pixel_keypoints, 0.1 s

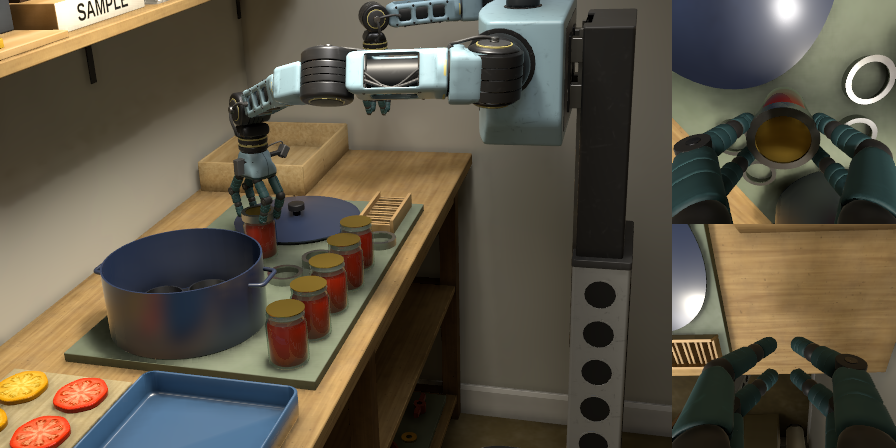R 103 -286 2249, 6 93 37, 31 -37 88, 13, tips 19 -14 131, 19 14 131, -19 14 131, -19 -14 131. L -160 -25 1886, 4 93 36, 70 23 -67, 53, tips 19 33 130, 19 -35 131, -19 -35 131, -19 34 131. Base. Camera 777, -6 -93 -37

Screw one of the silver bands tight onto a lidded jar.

R538253500539327501542324499t500500500i500500500m500499500r500500500 L418399500427488500417476500t499468489i500550476m500550476r500450476 B500500500
